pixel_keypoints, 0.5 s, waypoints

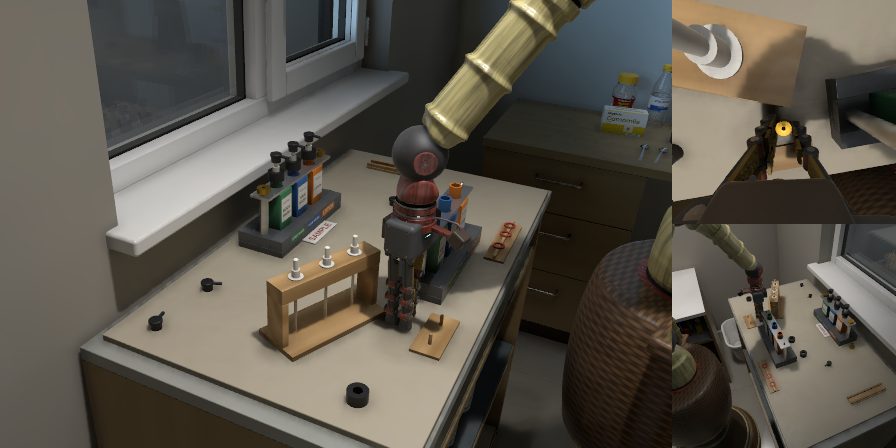R 114 143 1066, -3 88 47, 59 -36 73, 23. Base. Camera 655, 3 -88 -47

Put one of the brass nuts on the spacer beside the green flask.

R585414469575524472582510469
